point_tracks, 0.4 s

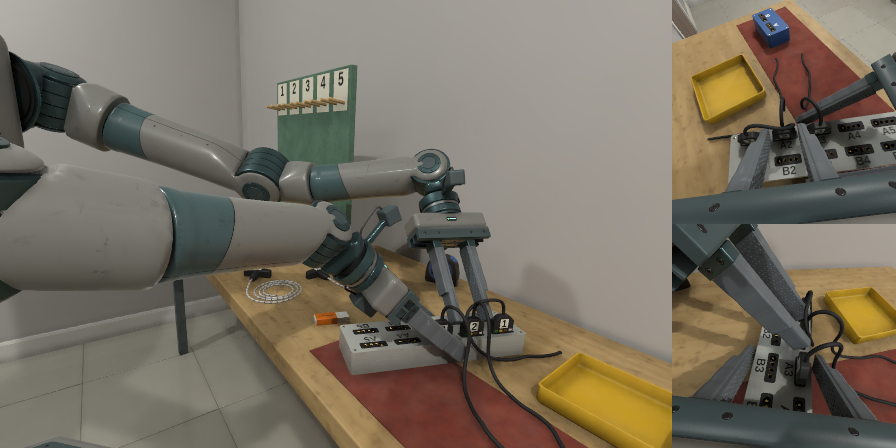R 164 171 552, 72 61 33, 23 24 -94, 85. L 204 138 541, 11 89 -43, -97 2 -22, 40. Camera 321, 3 -97 -24
0: (388.3, 290.4, 0.513)
1: (424.4, 316.1, 0.602)
2: (459.0, 352.0, 0.502)
10: (448.6, 241.1, 0.593)
11: (450.8, 314.5, 0.535)
12: (485.7, 311.6, 0.548)

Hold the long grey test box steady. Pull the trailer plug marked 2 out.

0: (389.5, 291.9, 0.514)
1: (425.6, 317.2, 0.602)
2: (460.4, 353.3, 0.503)
10: (450.4, 244.8, 0.588)
11: (452.8, 319.4, 0.529)
12: (488.1, 316.3, 0.543)
